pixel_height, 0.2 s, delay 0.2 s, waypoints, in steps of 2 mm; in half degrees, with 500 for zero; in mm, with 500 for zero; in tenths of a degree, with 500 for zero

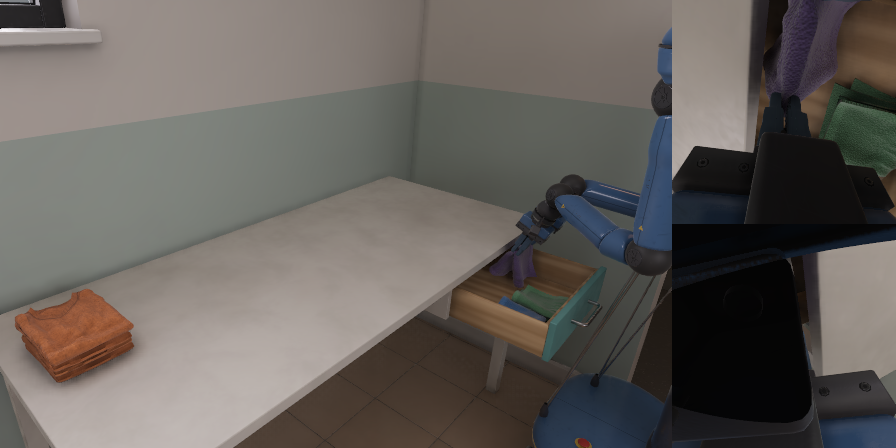R 665 685 1475, -29 92 27, -68 -39 62, 8. L 591 686 1396, -30 92 27, 68 40 -62, 7. Base. Camera 1484, 1 40 92, 100 -2 0

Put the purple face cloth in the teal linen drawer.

R543245393497498497498 L529256393496500495497 B500500500
